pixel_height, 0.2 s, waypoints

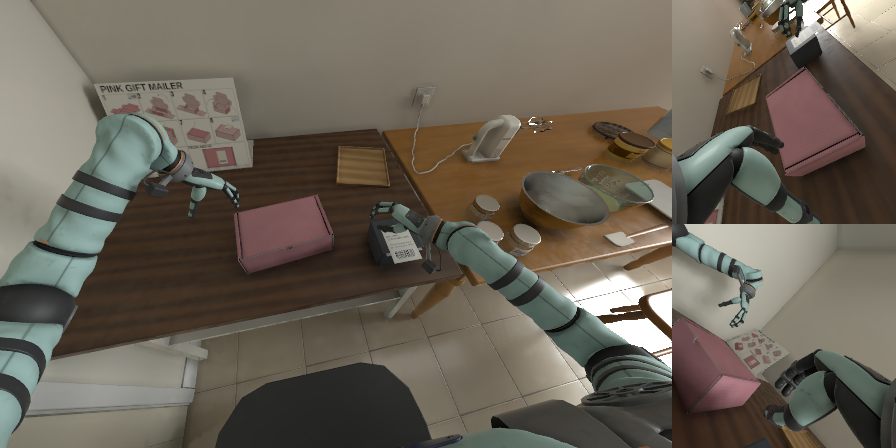R 119 447 353, -58 73 35, -54 -68 50, 22, tips 13 22 104, 18 57 105, 4 56 105. L -279 413 356, -20 97 -16, -77 -26 -59, 81, tips 13 11 103, 18 -89 104, 3 -89 105. Base. Head -11 43. Camera 580, 2 79 61, 100 -3 0

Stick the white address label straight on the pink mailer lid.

R386234127504514508501t500500500i499500500m500500500 L214208167t500499500i500500500m500500500 B500500500 E500500
